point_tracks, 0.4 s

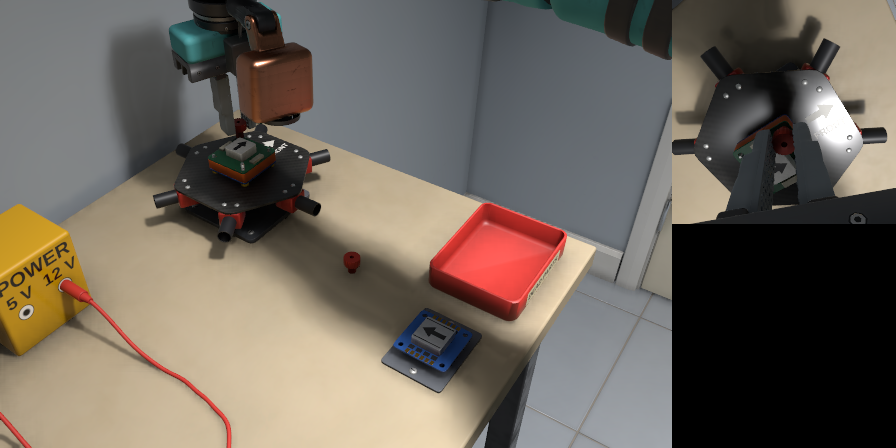R -113 -120 822, 2 77 64, 84 -36 41, 16. Camera 1329, -2 -77 -64
0: (224.1, 18.9, 0.745)
1: (222.7, 123.2, 0.814)
2: (250.5, 113.8, 0.829)

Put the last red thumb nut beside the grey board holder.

0: (224.0, 12.0, 0.741)
1: (228.7, 115.4, 0.813)
2: (244.4, 110.2, 0.821)
